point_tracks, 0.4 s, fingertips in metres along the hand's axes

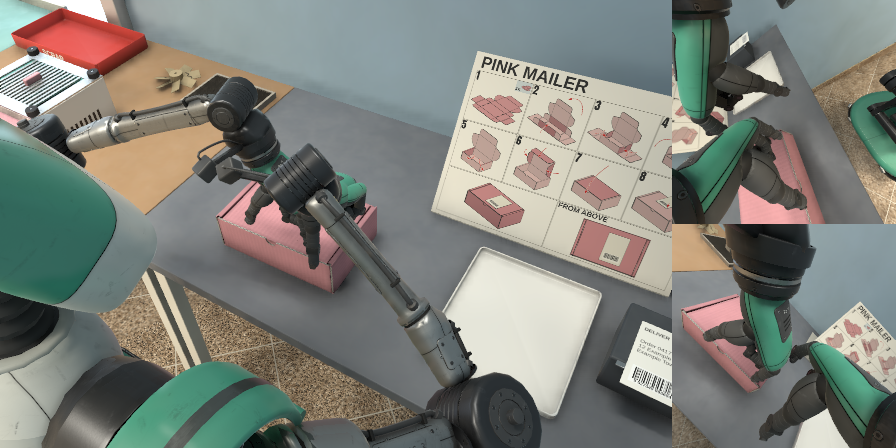R -13 11 845, 4 70 71, 31 -69 65, 96, tips 15 -12 123, 23 106 124, 7 106 125, -10 40 66, -21 39 60. L -86 12 895, -19 61 77, -91 -41 10, 62, tips 15 6 124, 15 -99 126, 7 -43 74, -10 -40 66, -21 -39 60. Base. Camera 783, -5 -69 -72
0: (321.0, 168.1, 0.759)
1: (312.9, 259.0, 0.807)
2: (338.0, 204.2, 0.883)
3 thumb: (0.015, -0.012, 0.123)
4 index: (0.023, 0.106, 0.124)
5 middle: (0.007, 0.106, 0.125)
6 ring: (-0.010, 0.040, 0.066)
7 little: (-0.021, 0.039, 0.060)
10: (290.0, 178.9, 0.803)
11: (256.4, 219.8, 0.899)
12: (303.6, 241.3, 0.890)
13 thumb: (0.015, 0.006, 0.124)
14 index: (0.015, -0.099, 0.126)
15 middle: (0.007, -0.043, 0.074)
16 ring: (-0.010, -0.040, 0.066)
17 little: (-0.021, -0.039, 0.060)
base: (0.000, 0.000, 0.000)

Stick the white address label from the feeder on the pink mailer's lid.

0: (379.3, 176.6, 0.742)
1: (373.1, 255.9, 0.814)
2: (394.1, 204.5, 0.863)
3 thumb: (0.015, 0.002, 0.124)
4 index: (0.023, 0.087, 0.125)
5 middle: (0.007, 0.091, 0.125)
6 ring: (-0.010, 0.040, 0.065)
7 little: (-0.021, 0.039, 0.059)
10: (290.0, 179.0, 0.803)
11: (256.5, 219.9, 0.899)
12: (303.6, 241.4, 0.891)
13 thumb: (0.014, 0.006, 0.125)
17 little: (-0.021, -0.039, 0.059)
